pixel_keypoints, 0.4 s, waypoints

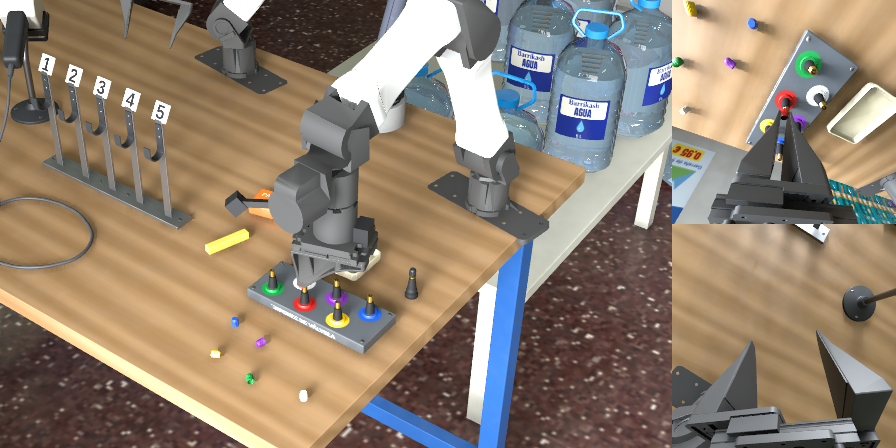R -325 -324 1944, -22 97 10, -97 -20 -16, 75. L -44 72 1511, -1 80 60, 32 -57 76, 9. Camera 1887, 1 -80 -60

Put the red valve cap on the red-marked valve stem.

R327129500 L466471500471568500465585502
